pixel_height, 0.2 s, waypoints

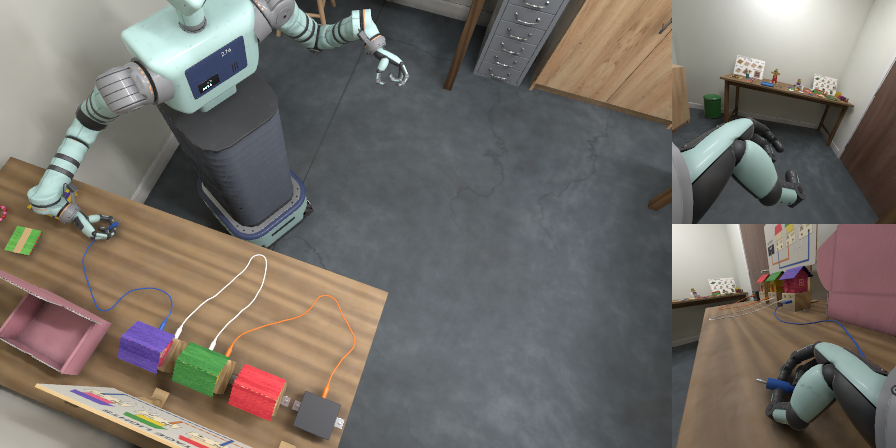R -672 1210 489, 73 64 23, 30 0 -95, 3, tips 14 24 90, 18 43 90, 6 37 58. L 168 1009 863, -5 53 -85, -100 0 5, 17, tips 14 -19 90, 14 -60 92, 5 -37 63. Base. Camera 1210, 0 92 38, 100 0 0

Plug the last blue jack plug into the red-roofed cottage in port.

R115227004500500499497t501514494i501489492m500500498 L390086201500500500501t500501500i500500500m500500501 B500500500
